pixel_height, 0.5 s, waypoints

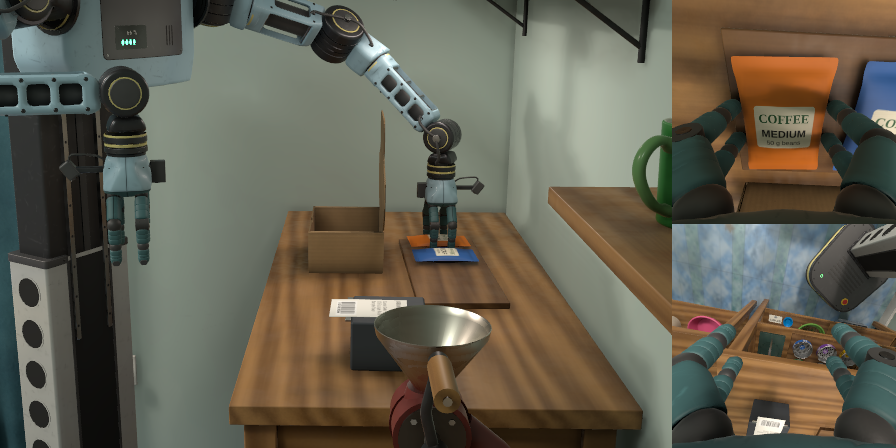R -294 348 1241, 0 100 0, -19 0 98, 88, tips 19 -53 131, 19 52 131, -19 52 131, -19 -52 131. L 220 499 1832, 0 100 0, 5 0 -100, 79, tips 19 48 131, 19 -47 131, -19 -48 131, -19 47 131. Base. Camera 524, 0 25 97, 100 0 0

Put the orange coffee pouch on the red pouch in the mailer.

R131244176500500500501t500499500i500500500m500500500r500499500 L435213074500493500478t500492501i500513501m500513501r500486500
